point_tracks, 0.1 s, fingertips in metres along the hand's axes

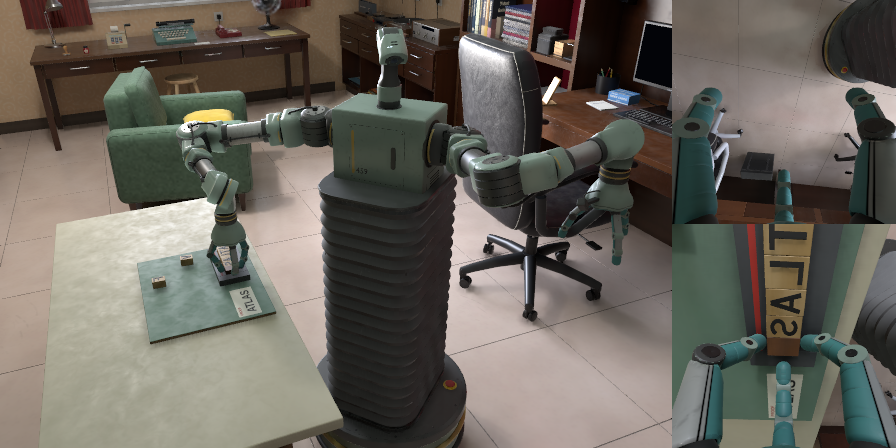R -291 125 1679, 3 89 46, 99 3 -12, 37, tips 0 -31 146, 26 15 147, -16 9 143. L 598 37 1346, 3 88 47, -88 -20 44, 142, tips 0 82 147, 71 -41 147, -71 -41 147. Base. Camera 927, -3 -88 -47
0: (226.7, 229.7, 1.624)
1: (221.7, 266.9, 1.683)
2: (241.4, 267.7, 1.676)
3 thumb: (0.000, -0.031, 0.146)
4 index: (0.026, 0.015, 0.147)
5 middle: (-0.016, 0.009, 0.143)
10: (609.6, 190.9, 1.290)
11: (562.2, 231.6, 1.382)
12: (639.1, 247.1, 1.311)
13 thumb: (0.000, 0.082, 0.147)
14 index: (0.071, -0.041, 0.147)
15 middle: (-0.071, -0.041, 0.147)
base: (0.000, 0.000, 0.000)

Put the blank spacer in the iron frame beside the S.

0: (226.3, 226.4, 1.618)
1: (218.7, 263.8, 1.677)
2: (243.8, 264.8, 1.668)
3 thumb: (0.000, -0.034, 0.146)
4 index: (0.030, 0.017, 0.147)
5 middle: (-0.027, 0.016, 0.146)
10: (609.5, 190.9, 1.290)
11: (562.2, 231.7, 1.382)
12: (639.1, 247.1, 1.311)
